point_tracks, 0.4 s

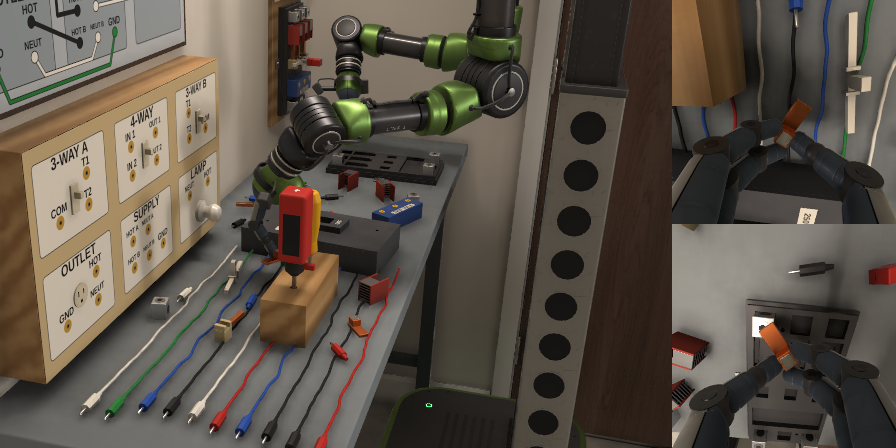R 33 -208 2002, 3 94 34, 6 -35 94, 2, tips 0 -10 145, 12 14 147, -12 5 145. L -97 42 1460, 0 93 37, -94 -12 31, 3, tips 0 14 145, 12 -10 146, -12 -4 146. Base. Camera 1492, 4 -93 -38
0: (347.6, 84.6, 1.961)
1: (348.7, 136.2, 1.992)
2: (349.2, 133.9, 2.012)
3: (0.000, -0.010, 0.145)
4: (0.012, 0.014, 0.147)
5: (-0.012, 0.005, 0.145)
10: (277.4, 181.5, 1.415)
11: (272.8, 246.4, 1.463)
12: (285.3, 248.2, 1.456)
13: (0.000, 0.014, 0.145)
14: (0.012, -0.010, 0.146)
15: (-0.012, -0.004, 0.146)
base: (0.000, 0.000, 0.000)

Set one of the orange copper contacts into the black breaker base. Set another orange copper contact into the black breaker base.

0: (353.1, 91.5, 2.006)
1: (365.5, 139.7, 2.041)
2: (370.3, 136.4, 2.054)
3: (0.000, -0.002, 0.142)
4: (0.012, 0.003, 0.143)
5: (-0.012, 0.003, 0.145)
10: (277.4, 181.4, 1.415)
11: (273.7, 246.5, 1.463)
12: (284.4, 248.0, 1.456)
13: (0.000, 0.007, 0.143)
14: (0.012, 0.000, 0.142)
15: (-0.012, -0.003, 0.145)
